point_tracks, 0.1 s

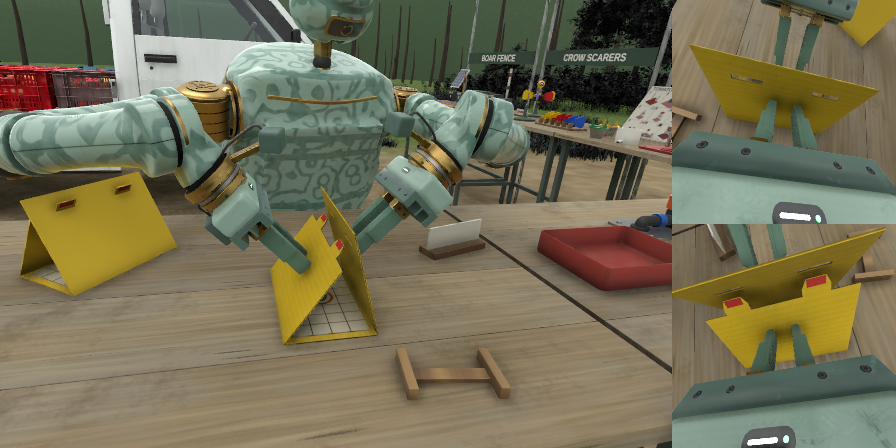R -49 42 526, 64 65 42, 22 37 -90, 22. L 26 20 538, -73 68 9, -22 -36 91, 22. Base. Camera 294, 5 -93 -36
0: (226.1, 191.8, 0.476)
1: (294.4, 248.9, 0.545)
2: (298.9, 263.4, 0.508)
10: (424.1, 175.0, 0.526)
11: (350.8, 232.6, 0.557)
12: (359.3, 245.4, 0.519)
base: (0.000, 0.000, 0.000)

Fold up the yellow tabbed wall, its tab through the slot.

0: (225.7, 191.8, 0.476)
1: (293.9, 249.0, 0.545)
2: (298.5, 263.6, 0.507)
10: (423.7, 175.1, 0.526)
11: (349.3, 231.6, 0.555)
12: (357.7, 244.4, 0.517)
